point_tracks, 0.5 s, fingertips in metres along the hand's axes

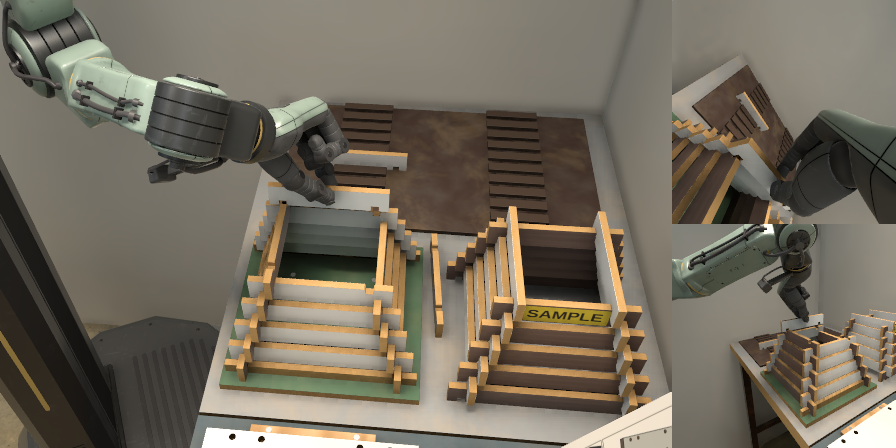R -12 -48 892, 52 62 59, 21 -76 61, 0, tips 20 45 148, 22 68 150, 8 54 76, -14 52 67. Base. Camera 818, -2 -69 -73
0: (271.4, 118.5, 0.821)
1: (324.0, 191.1, 0.886)
2: (327.4, 179.5, 0.898)
3 thumb: (0.020, 0.045, 0.148)
4 index: (0.022, 0.068, 0.150)
5 middle: (0.008, 0.054, 0.076)
6 ring: (-0.014, 0.052, 0.067)
base: (0.000, 0.000, 0.000)

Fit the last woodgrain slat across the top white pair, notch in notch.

0: (272.7, 127.2, 0.831)
1: (324.6, 198.4, 0.896)
2: (328.1, 186.8, 0.908)
3 thumb: (0.021, 0.053, 0.146)
4 index: (0.023, 0.061, 0.147)
6 ring: (-0.014, 0.051, 0.068)
